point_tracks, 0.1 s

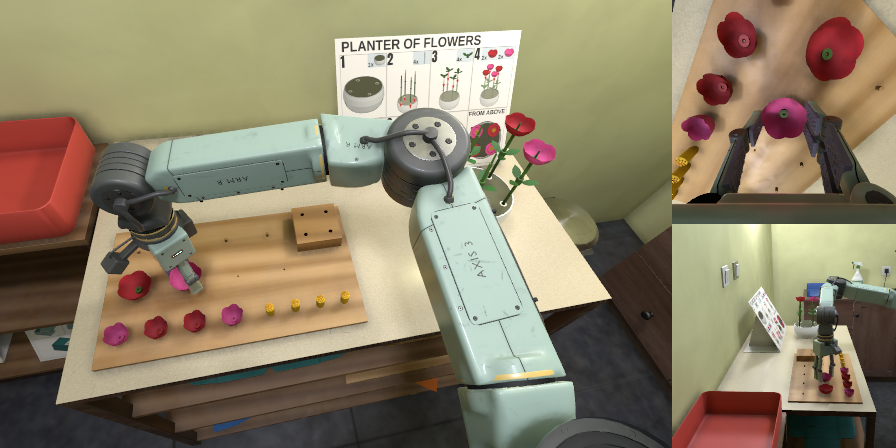R -270 89 639, -6 59 81, -71 -59 38, 51. Base. Camera 629, 6 -58 -81
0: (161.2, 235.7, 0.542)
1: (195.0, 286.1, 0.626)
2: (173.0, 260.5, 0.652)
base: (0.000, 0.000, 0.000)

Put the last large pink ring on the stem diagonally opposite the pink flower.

0: (167.3, 226.9, 0.533)
1: (199.9, 278.2, 0.617)
2: (179.1, 254.6, 0.642)
